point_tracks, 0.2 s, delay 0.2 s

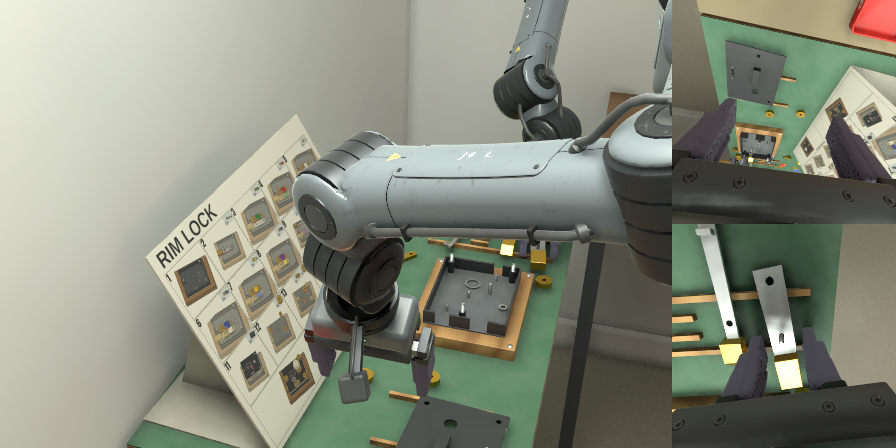R 333 39 1480, 2 85 52, 98 8 -18, 38. L 41 152 942, 12 60 79, -95 -16 26, 94. Base. Camera 826, -2 -86 -52
0: (545.0, 182.6, 1.418)
1: (519.6, 245.0, 1.485)
2: (555.6, 248.1, 1.475)
10: (362.8, 308.2, 0.847)
11: (322.3, 358.0, 0.957)
12: (427.3, 379.6, 0.927)
base: (0.000, 0.000, 0.000)

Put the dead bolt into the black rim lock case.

0: (545.0, 182.5, 1.418)
1: (531.4, 246.0, 1.482)
2: (543.8, 247.1, 1.479)
